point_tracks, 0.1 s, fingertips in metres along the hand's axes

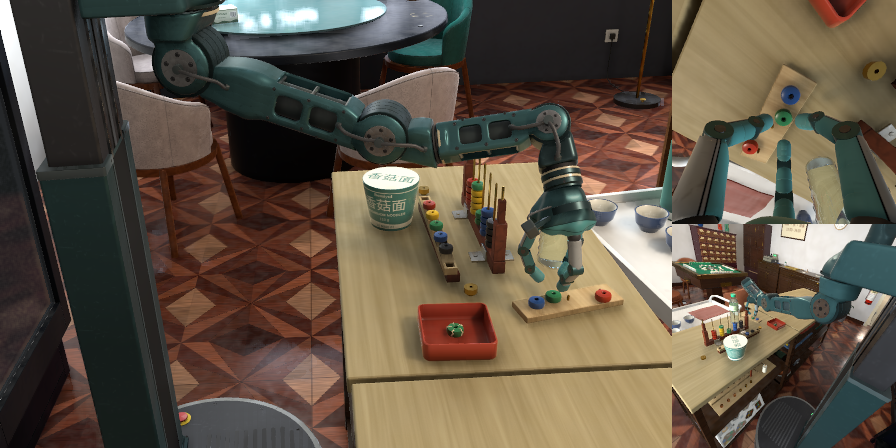R 359 85 1190, 3 89 46, -22 -44 87, 32, tips 0 -24 152, 21 12 152, -21 12 152. Base. Camera 1492, -4 -89 -46
0: (562.3, 208.8, 1.135)
1: (562.0, 282.6, 1.168)
2: (546.8, 266.8, 1.213)
3 thumb: (0.000, -0.024, 0.152)
4 index: (0.021, 0.012, 0.152)
5 middle: (-0.021, 0.012, 0.152)
base: (0.000, 0.000, 0.000)

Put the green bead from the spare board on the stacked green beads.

0: (561.4, 215.4, 1.142)
1: (562.4, 289.3, 1.172)
2: (545.8, 272.4, 1.221)
3 thumb: (0.000, -0.026, 0.152)
4 index: (0.023, 0.013, 0.152)
5 middle: (-0.023, 0.013, 0.152)
